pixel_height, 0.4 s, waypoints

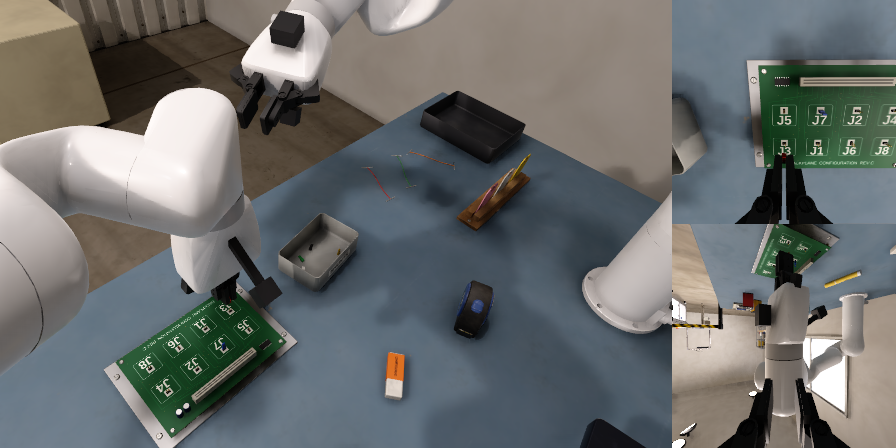R -66 307 480, -30 26 -92, 95 0 -31, 22. L -108 504 351, 0 100 0, -69 0 -72, 3. Camera 572, 7 72 69, 100 -9 0

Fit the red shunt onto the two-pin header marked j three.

R260109264500500500500 L223289058500500500497
